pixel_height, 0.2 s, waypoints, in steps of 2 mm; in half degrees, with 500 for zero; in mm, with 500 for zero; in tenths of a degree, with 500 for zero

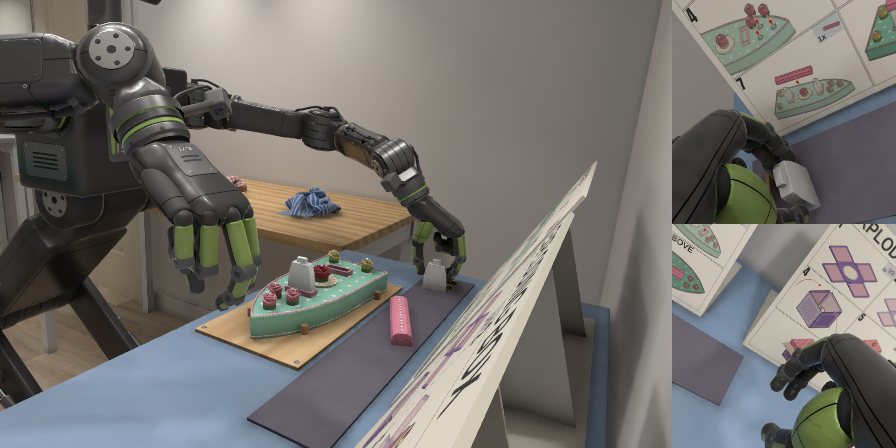R -107 173 419, 0 100 1, 83 1 -56, 29, tips 15 25 124, 24 69 126, 7 69 125, -10 40 66, -21 39 59. L 204 284 827, -1 100 1, -95 -1 30, 32, tips 15 -20 125, 23 -73 126, 7 -61 126, -10 -40 66, -21 -39 59. Base. Camera 1104, 1 24 97, 100 -6 0

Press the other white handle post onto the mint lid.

R213287466499499500501t500500500i500500500m500500500r500500500l500500500 L437244435500500500495t500500500i500501500m500509500r501500499l501500499 B500501500
